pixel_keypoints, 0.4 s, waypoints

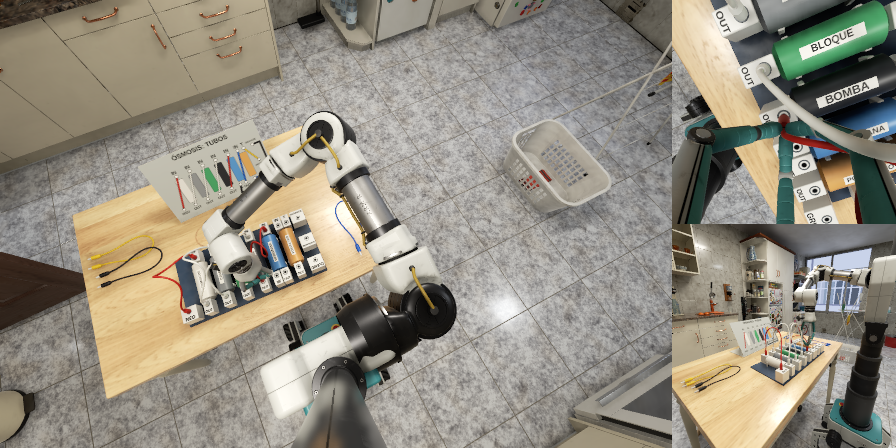R -253 178 1003, 0 36 93, 48 -82 32, 2, tips 0 -9 200, 7 4 200, -4 5 199. Base. Camera 1122, 0 -36 -93

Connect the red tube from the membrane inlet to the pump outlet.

R414567504422581505424576502t500509497i490494496m506494497
